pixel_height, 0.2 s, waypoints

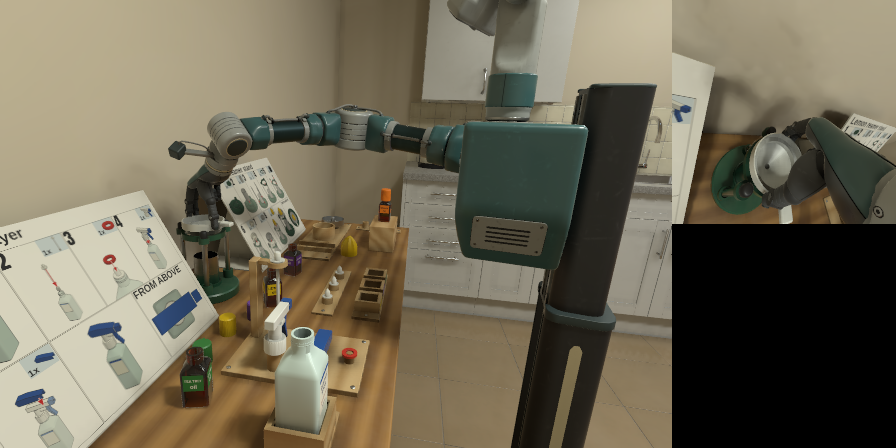R -298 238 860, -1 100 1, -71 -2 70, 88, tips 15 -4 125, 24 100 126, 6 99 125, -10 43 56, -22 42 51. Base. Camera 420, 1 27 96, 100 -3 0

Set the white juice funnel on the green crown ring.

R203220176500500500485t501519501i500490502m500491501r500499500l500500500 B500500500
